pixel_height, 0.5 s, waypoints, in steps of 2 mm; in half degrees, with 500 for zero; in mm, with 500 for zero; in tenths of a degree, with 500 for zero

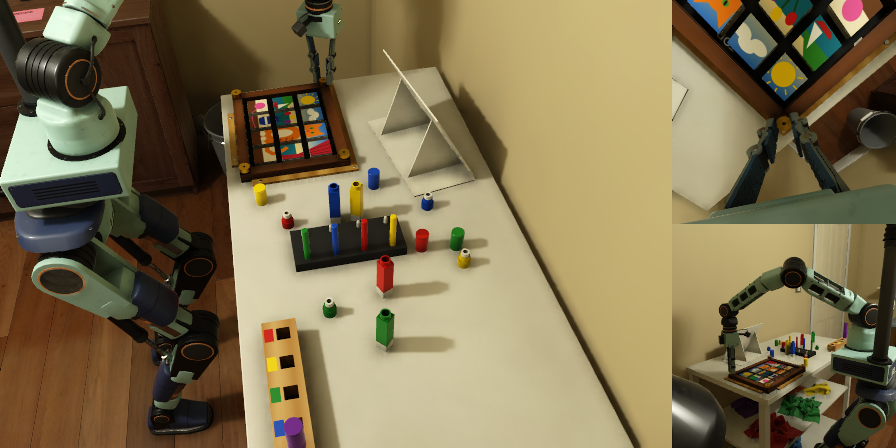R -68 876 1337, -1 100 0, -95 -1 32, 22. Base. Camera 1730, -3 73 68, 100 4 0

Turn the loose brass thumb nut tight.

R323074427499590499510 B500500500
